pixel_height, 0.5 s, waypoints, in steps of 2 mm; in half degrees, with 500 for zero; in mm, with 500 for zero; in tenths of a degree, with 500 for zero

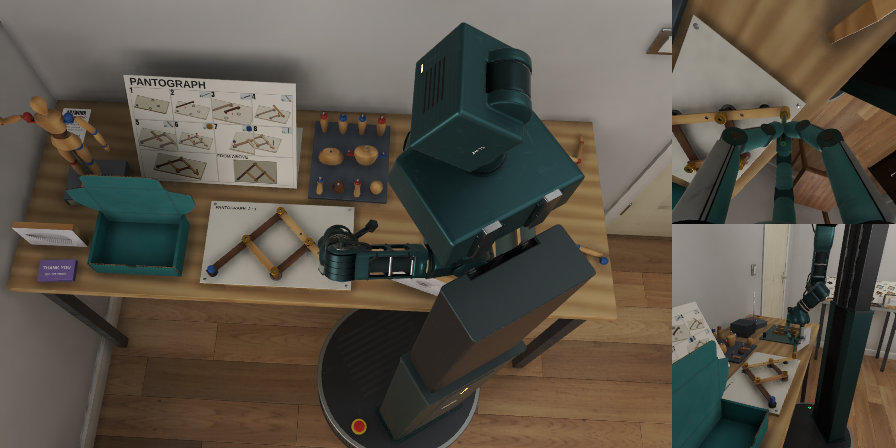R 3 1416 518, 1 100 4, 9 4 -100, 3, tips 0 -10 152, 8 4 152, -9 5 152. Base. Camera 2328, 0 92 40, 100 0 0

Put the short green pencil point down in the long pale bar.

R338266450500500500497t500504498i495495496m505495497 B500500500
